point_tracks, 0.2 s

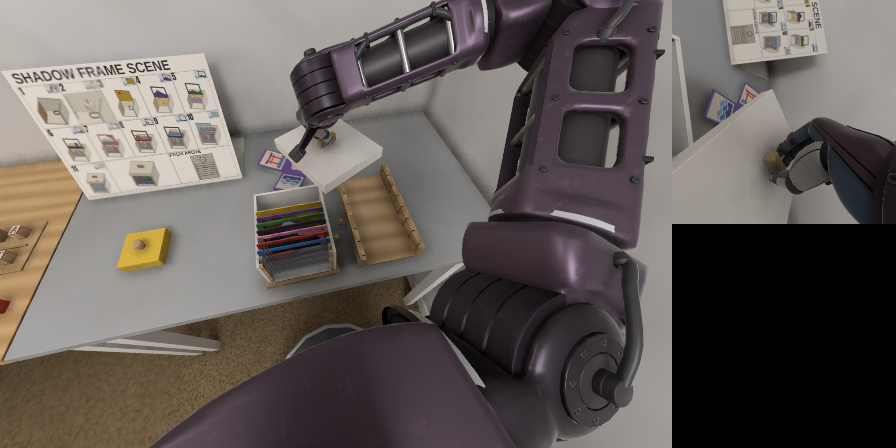R -24 -183 476, 37 19 91, -64 -66 40, 9, tips 13 28 104, 20 49 106, 5 50 105, -8 36 47, -18 35 42. Base. Camera 502, 0 -52 -85
0: (293.6, 96.7, 0.366)
1: (328.2, 140.1, 0.470)
2: (319.6, 133.2, 0.481)
3: (0.013, 0.028, 0.104)
4: (0.020, 0.049, 0.106)
5: (0.005, 0.050, 0.105)
6: (-0.008, 0.036, 0.047)
7: (-0.018, 0.035, 0.042)
base: (0.000, 0.000, 0.000)

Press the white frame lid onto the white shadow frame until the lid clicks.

0: (269.6, 110.6, 0.339)
1: (312.7, 155.5, 0.439)
2: (308.2, 149.6, 0.449)
3: (0.014, 0.041, 0.100)
4: (0.019, 0.042, 0.103)
5: (0.005, 0.044, 0.103)
6: (-0.009, 0.036, 0.047)
7: (-0.018, 0.035, 0.043)
